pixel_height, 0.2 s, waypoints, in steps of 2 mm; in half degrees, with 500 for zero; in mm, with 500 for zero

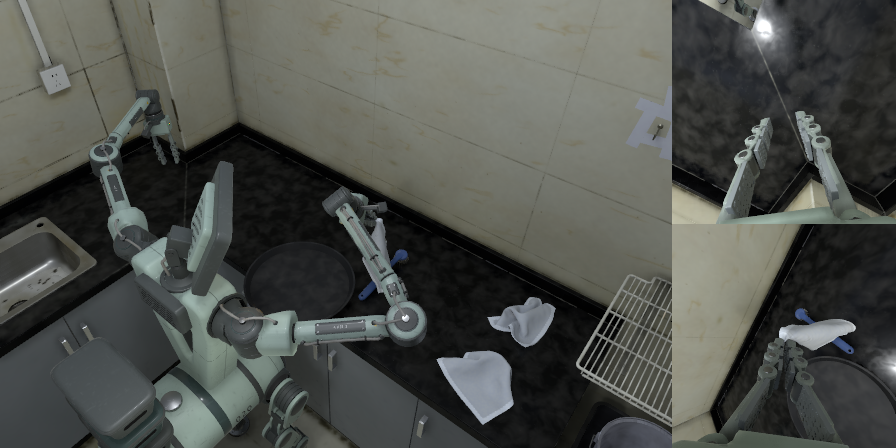R 88 1013 1115, 38 75 55, -21 65 -73, 3. L -630 1138 1602, 10 99 -9, -99 10 0, 37. Camera 2027, -1 68 74, 100 1 0

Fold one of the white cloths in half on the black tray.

R351207519516511518501 L169157444500501500500
